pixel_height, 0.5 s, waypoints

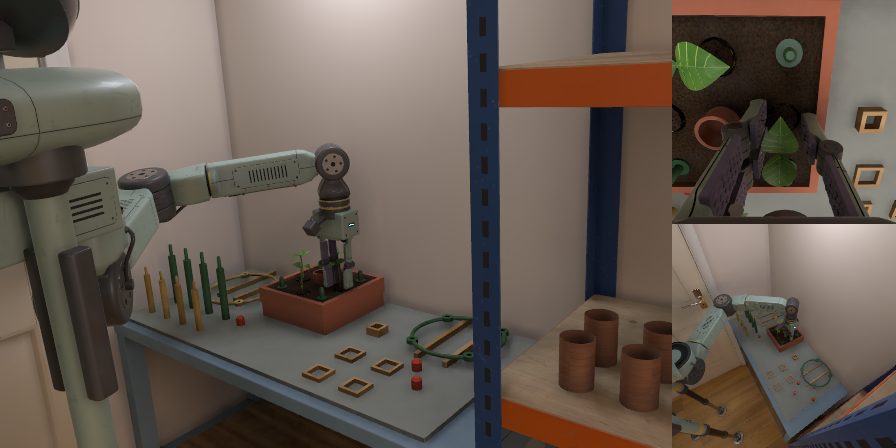R -24 448 1264, 0 100 0, 74 0 -68, 31. Base. Camera 543, -2 25 97, 100 7 0

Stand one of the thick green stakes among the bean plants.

R329240176500499500500 B500500500
